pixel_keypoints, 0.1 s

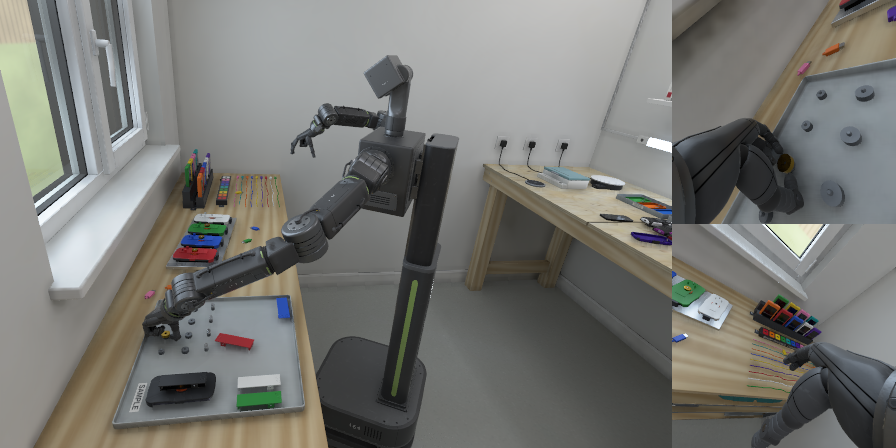R -142 -304 1700, -8 90 42, -94 -21 27, 81, tips 13 -11 103, 20 90 104, 5 89 105, -8 34 55, -18 33 50. L -437 290 1008, -8 91 41, 94 21 -27, 19, tips 14 -18 91, 14 -61 92, 5 -37 62, -8 -34 55, -18 -33 50. Base. Camera 1525, 8 -91 -42

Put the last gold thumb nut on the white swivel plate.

R468352500476397501457391499t500500500m500500500r500500499l500500499 L325609500335670501324665499t500497500i500503500m500500500r500500500l500500500 B500500500
